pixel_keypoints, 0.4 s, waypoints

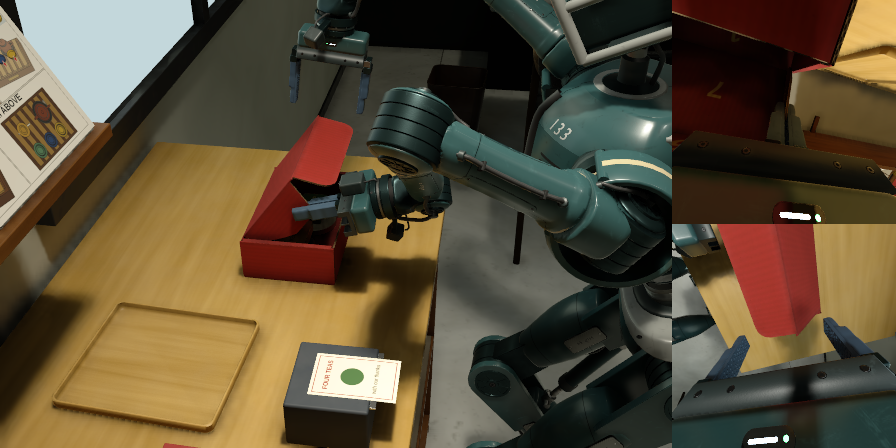R -15 -210 1372, -10 85 52, -98 -18 9, 104. L -55 -20 1281, -95 15 27, -13 60 -79, 2. Base. Camera 1644, -3 -82 -57

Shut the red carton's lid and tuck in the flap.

R486236466522339478447338465 L536463501463487503465478500 B500500500
